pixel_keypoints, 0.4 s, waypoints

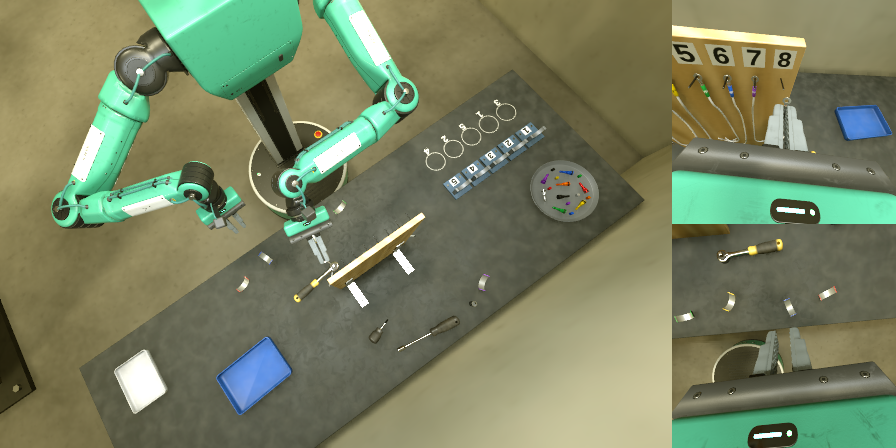R -281 7 933, 22 51 83, -78 61 -17, 16. L -33 85 832, 38 87 31, -91 41 -3, 4. Base. Camera 1183, -8 -22 -97

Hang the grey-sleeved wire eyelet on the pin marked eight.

R380467500407496500397508500 L468488498484551498491547498 B500500500
